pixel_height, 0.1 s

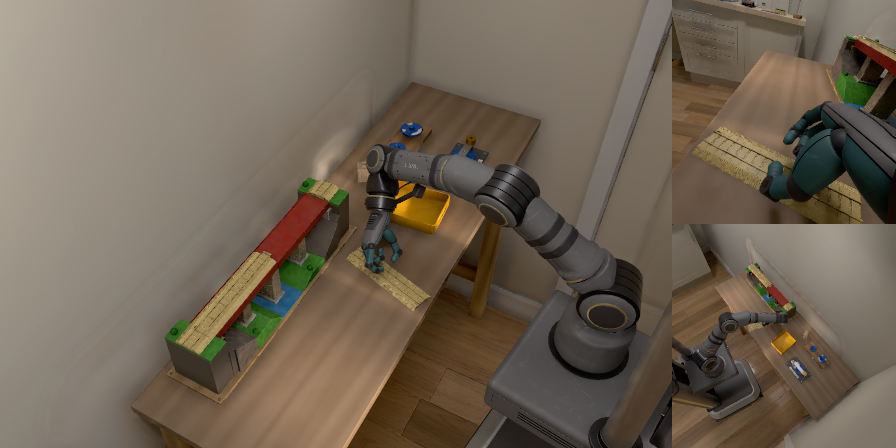R 88 1062 927, 37 83 -41, -71 -3 -71, 14, tips 14 20 91, 14 58 91, 5 36 62. Base. Camera 1095, -1 71 70, 100 2 0

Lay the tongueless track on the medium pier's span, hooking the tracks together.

R387272018500503500499t500500500i500500500m500500500 B500500500
